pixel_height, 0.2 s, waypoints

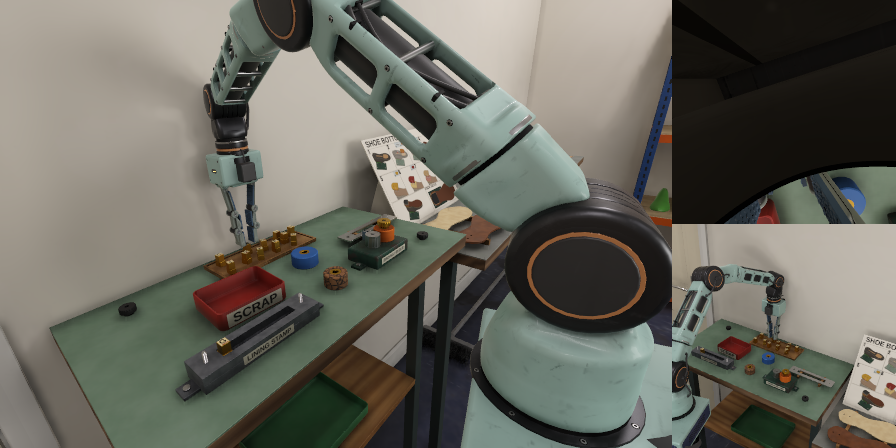R -215 286 697, 0 100 0, 69 0 72, 19. Base. Camera 343, -2 36 93, 100 5 0

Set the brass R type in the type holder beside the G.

R245235052 B500500500
